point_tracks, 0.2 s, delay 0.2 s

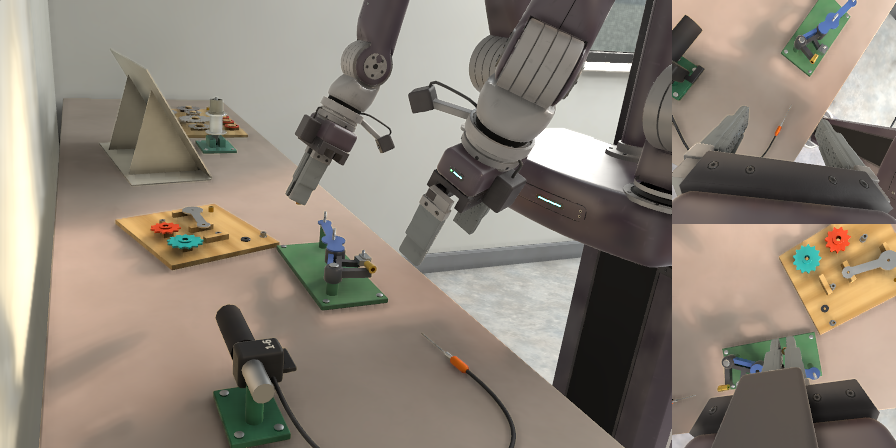R -59 -48 984, -47 87 15, -35 -34 87, 9. L 120 11 717, -29 70 65, 69 -32 65, 94. Base. Camera 419, 7 -94 -34
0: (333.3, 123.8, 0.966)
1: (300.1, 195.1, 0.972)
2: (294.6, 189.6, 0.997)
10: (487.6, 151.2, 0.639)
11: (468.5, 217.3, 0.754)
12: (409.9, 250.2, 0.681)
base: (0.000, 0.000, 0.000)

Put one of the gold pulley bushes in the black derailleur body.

0: (368.0, 138.5, 0.963)
1: (336.2, 210.5, 0.968)
2: (330.2, 206.4, 0.984)
10: (488.0, 151.1, 0.639)
11: (468.7, 217.3, 0.754)
12: (410.1, 250.0, 0.680)
